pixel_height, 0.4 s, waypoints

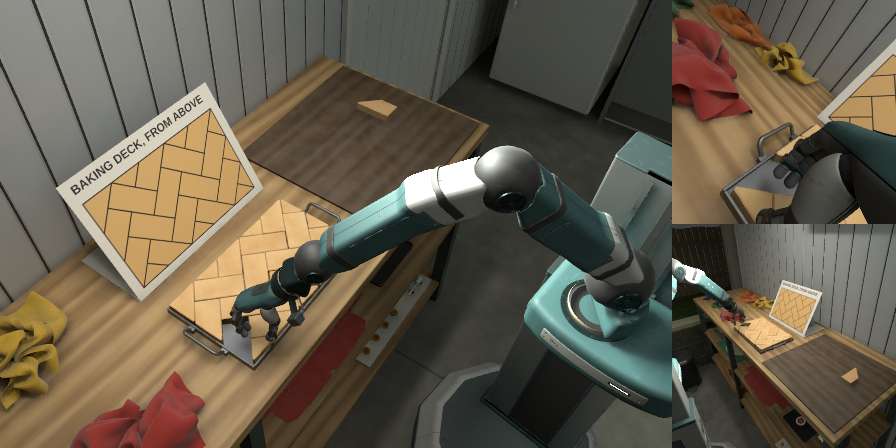R -128 1048 617, -1 98 -18, -96 4 27, 34, tips 15 22 124, 21 71 125, 4 72 125. Base. Camera 1114, 2 76 65, 100 -3 0

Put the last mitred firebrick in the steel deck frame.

R258324070500502500501t500500500i500500500m500501500 B500500500
